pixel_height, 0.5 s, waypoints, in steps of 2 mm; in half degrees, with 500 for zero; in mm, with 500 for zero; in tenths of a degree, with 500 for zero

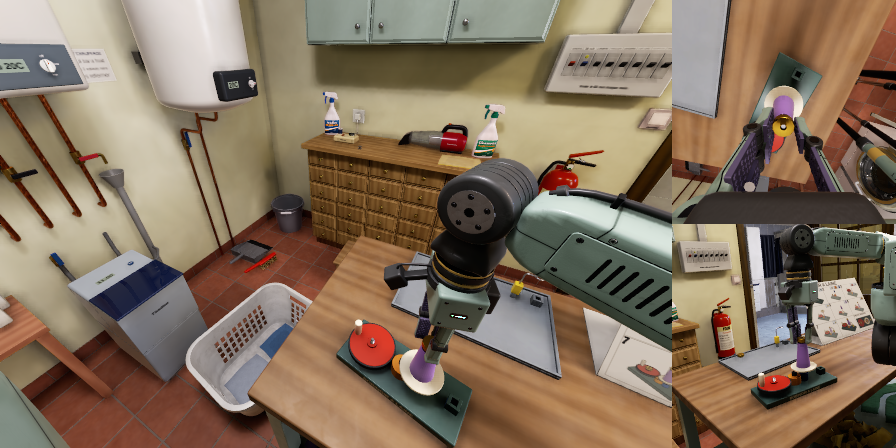R 146 365 216, 0 100 0, -21 0 -98, 26. Base. Camera 1354, 0 57 82, 100 0 0

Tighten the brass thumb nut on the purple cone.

R432341495499485500509 B500500500
